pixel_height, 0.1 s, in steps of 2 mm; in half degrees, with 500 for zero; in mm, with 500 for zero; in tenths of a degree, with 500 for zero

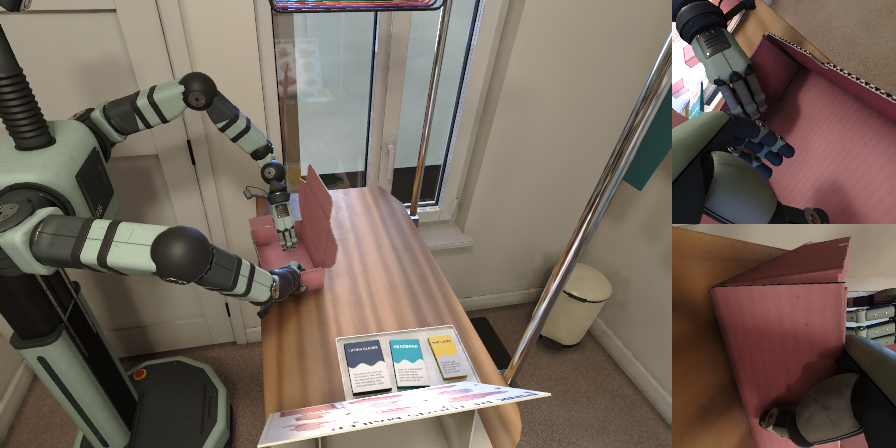R -81 774 743, 50 82 28, -37 -9 92, 5, tips 9 31 104, 17 48 105, 4 49 105, -11 49 102. L -145 737 888, 4 100 9, -31 -7 95, 49, tips 12 -9 105, 18 -68 105, 3 -73 106, -10 -69 102. Base. Camera 1661, 1 60 80, 100 -1 0

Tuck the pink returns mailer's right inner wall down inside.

R301286441500500500495t503514496i500495498m500497498r500499500 L279230475518517483486t500493500i500505500m500510500r500505500
